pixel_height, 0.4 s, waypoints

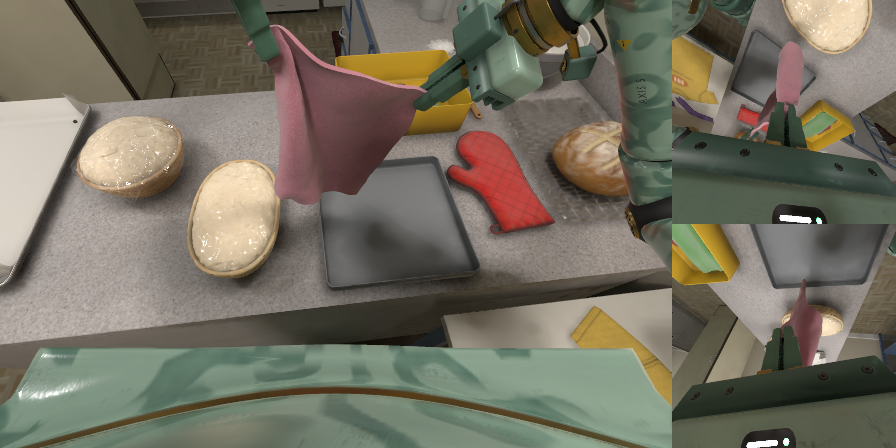R 116 240 328, -51 82 26, 7 34 -94, 3. L -72 154 296, 22 97 6, -45 4 89, 3. Base. Head 0 60. Camera 547, 0 87 50, 100 0 0

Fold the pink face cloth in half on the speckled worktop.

R422074341508508486499 L237041391523519509498 B500500500
